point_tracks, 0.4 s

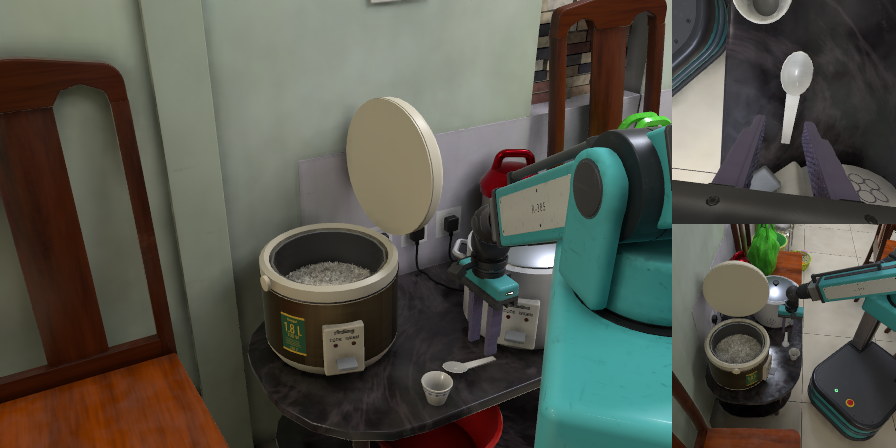R 297 239 1299, 3 90 44, -42 -39 82, 43. Camera 1284, -3 -90 -44
0: (485.5, 290.3, 1.246)
1: (490.7, 348.9, 1.274)
2: (471.9, 332.3, 1.325)

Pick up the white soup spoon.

0: (484.6, 299.1, 1.256)
1: (489.8, 357.1, 1.284)
2: (471.2, 340.3, 1.335)
